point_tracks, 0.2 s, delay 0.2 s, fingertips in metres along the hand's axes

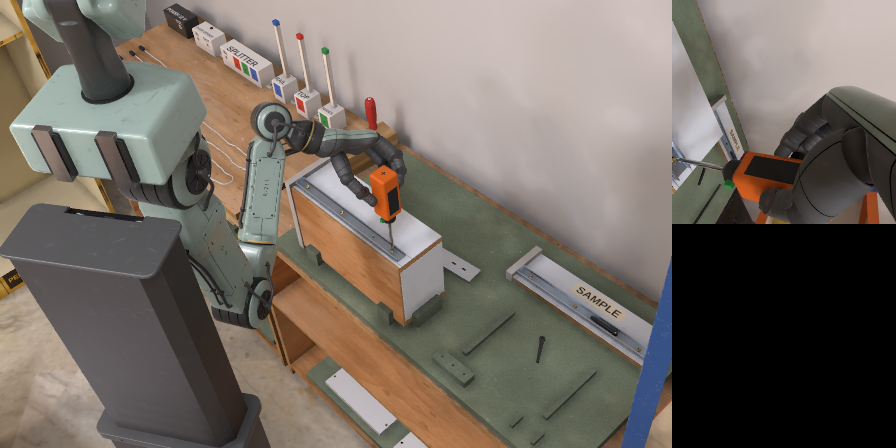R 90 -67 1567, 56 82 7, 73 -54 41, 35, tips 21 28 149, 26 82 150, 6 82 150, -16 82 145. Base. Camera 2252, -13 -69 -71
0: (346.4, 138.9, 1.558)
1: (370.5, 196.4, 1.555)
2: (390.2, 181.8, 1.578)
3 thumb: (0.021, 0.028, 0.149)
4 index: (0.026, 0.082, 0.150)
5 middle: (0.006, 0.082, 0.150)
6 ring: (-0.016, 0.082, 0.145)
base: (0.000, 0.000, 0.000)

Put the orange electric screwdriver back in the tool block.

0: (341.7, 141.6, 1.551)
1: (373.0, 194.9, 1.555)
2: (385.7, 183.3, 1.574)
3 thumb: (0.024, 0.070, 0.132)
4 index: (0.027, 0.058, 0.142)
5 middle: (0.005, 0.071, 0.146)
6 ring: (-0.015, 0.078, 0.144)
